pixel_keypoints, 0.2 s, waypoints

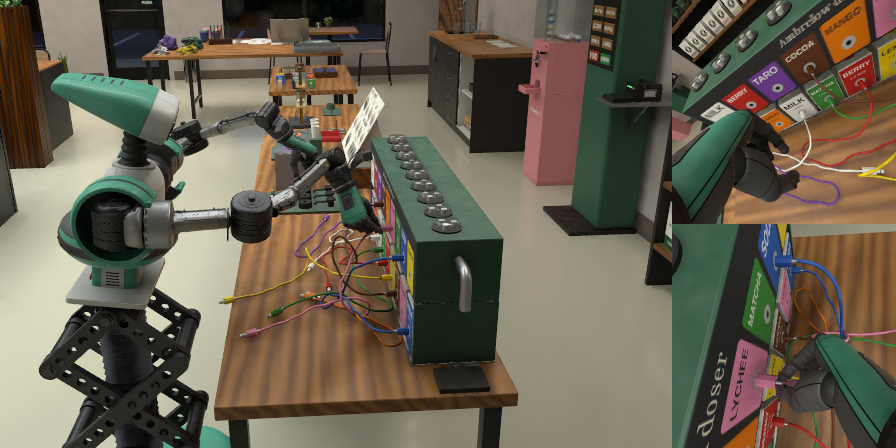R 114 8 1853, 63 49 60, -5 80 -60, 0, tips 11 43 123, 15 58 127, 6 45 63, -10 41 57, -22 41 51. L -88 -136 2069, 2 93 36, -97 10 -21, 13, tips 15 -27 124, 15 -67 126, 6 -44 74, -10 -40 66, -21 -39 60. Base. Camera 875, -2 -93 -36

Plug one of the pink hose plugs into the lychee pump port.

R518471499546499499545508499t507523489i507467486m500500500r499501499l500500500 L469373501464432500477431501t500501500i500500500m500500500r500500500l500500500 B500500500
